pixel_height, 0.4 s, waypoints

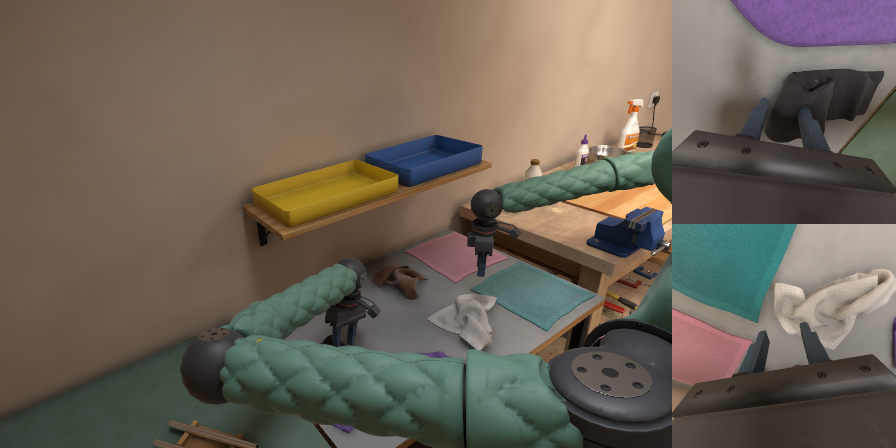R 393 723 1142, 0 100 0, -26 0 -97, 44. L -32 823 953, -13 98 -12, -74 -18 -65, 43. Camera 856, -3 43 90, 100 6 0

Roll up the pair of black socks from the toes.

R480267133500500500500 L342346019501500499490
